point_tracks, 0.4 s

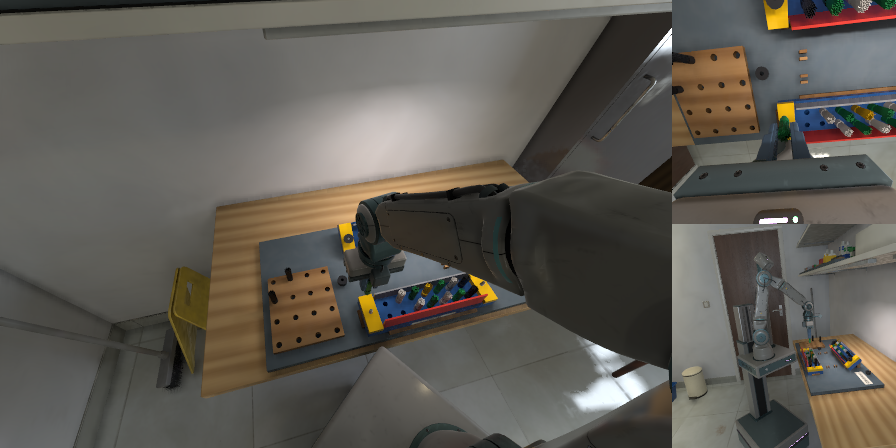R 74 134 563, 0 64 77, 97 -17 15, 16. Base. Head 40 50. Camera 670, 0 -64 -77
0: (374.5, 253.3, 0.470)
1: (360.2, 284.2, 0.560)
2: (375.6, 280.8, 0.565)
base: (0.000, 0.000, 0.000)
head: (0.699, 0.877)

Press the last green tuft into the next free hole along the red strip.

0: (420.0, 267.0, 0.467)
1: (401.8, 295.2, 0.558)
2: (410.4, 293.2, 0.561)
